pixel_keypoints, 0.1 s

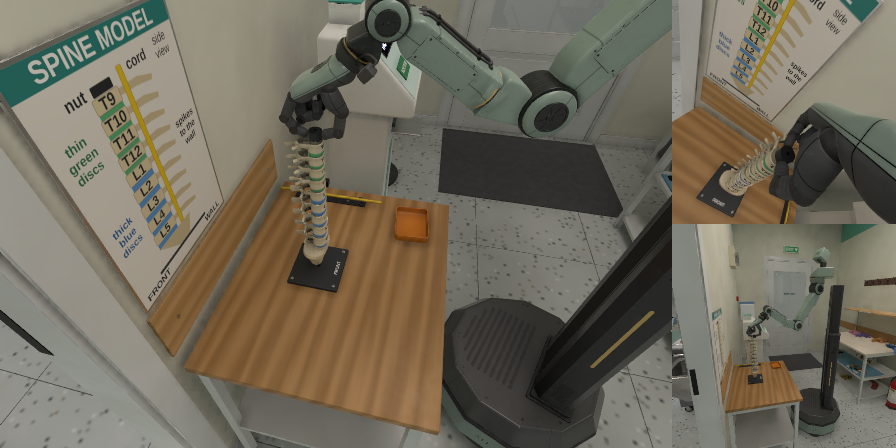R -42 -175 751, 1 71 71, -97 -16 17, 15, tips 22 33 129, 23 79 131, 8 54 76, -14 51 67. Base. Camera 825, -1 -71 -71

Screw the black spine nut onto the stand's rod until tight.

R475283501485369505471371494t500501499i500500500m500499501r500500501 B500500500
